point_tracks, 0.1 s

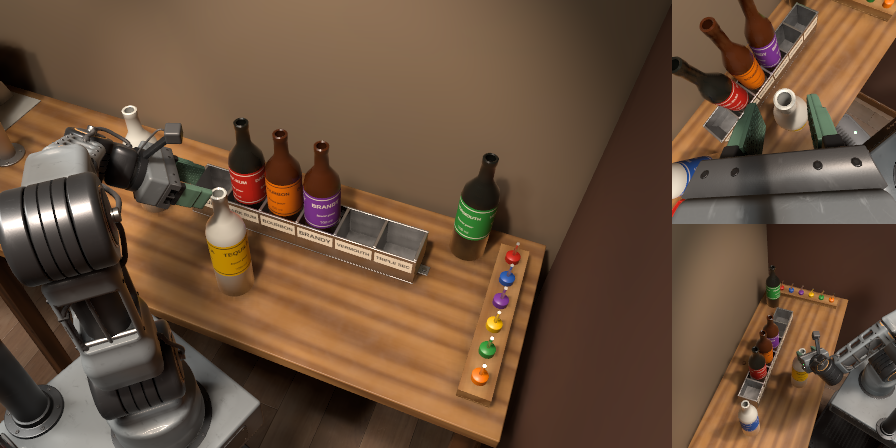R -234 -64 1019, 75 20 63, 34 71 -62, 50. Camera 1844, 1 -66 -76
0: (127.5, 166.9, 0.944)
1: (192.3, 171.5, 1.041)
2: (200.4, 199.3, 0.998)

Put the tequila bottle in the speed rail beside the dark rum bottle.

0: (129.4, 167.8, 0.947)
1: (193.9, 172.3, 1.044)
2: (202.0, 200.1, 1.001)
